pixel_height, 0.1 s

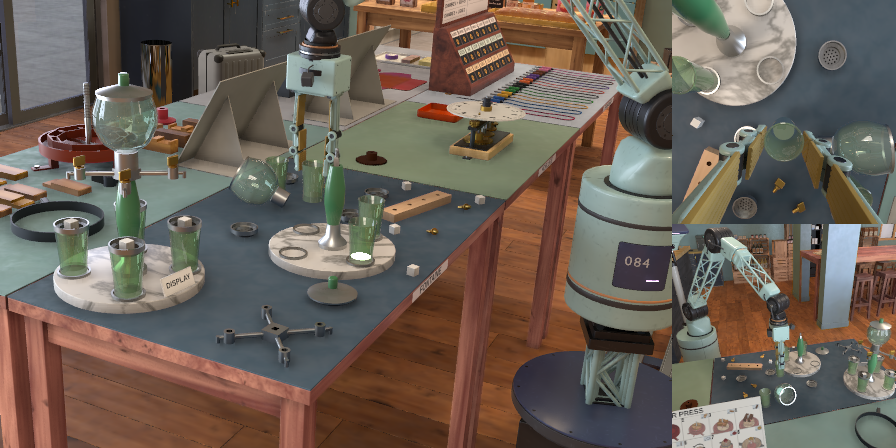R -19 600 1950, -1 100 1, -90 -1 44, 56. Camera 738, 2 36 93, 100 -5 0

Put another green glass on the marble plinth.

R312168138498500500497
